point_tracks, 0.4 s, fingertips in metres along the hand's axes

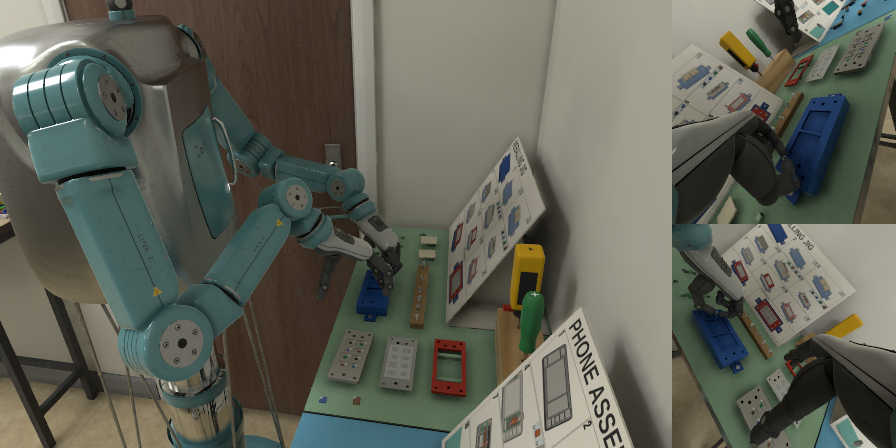R 31 121 888, 6 89 45, 99 -11 8, 96, tips 15 -12 123, 21 106 124, 4 106 125. L 111 114 1098, 11 91 39, -72 -19 66, 3, tips 18 -33 106, 18 -57 108, 7 -45 63. Base. Camera 624, -6 -89 -45
0: (349.0, 230.8, 0.834)
1: (320.6, 292.5, 0.883)
2: (383.1, 285.0, 0.893)
3 thumb: (0.015, -0.012, 0.123)
4 index: (0.021, 0.106, 0.124)
5 middle: (0.004, 0.106, 0.125)
10: (379.6, 225.2, 1.051)
11: (379.8, 272.1, 1.106)
12: (387.7, 274.7, 1.091)
13 thumb: (0.018, -0.033, 0.106)
14 index: (0.018, -0.057, 0.108)
15 middle: (0.007, -0.045, 0.063)
base: (0.000, 0.000, 0.000)

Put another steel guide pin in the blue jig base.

10: (379.6, 224.4, 1.050)
11: (379.1, 271.1, 1.106)
12: (388.5, 274.2, 1.088)
13 thumb: (0.018, -0.031, 0.107)
14 index: (0.018, -0.062, 0.108)
15 middle: (0.007, -0.044, 0.073)
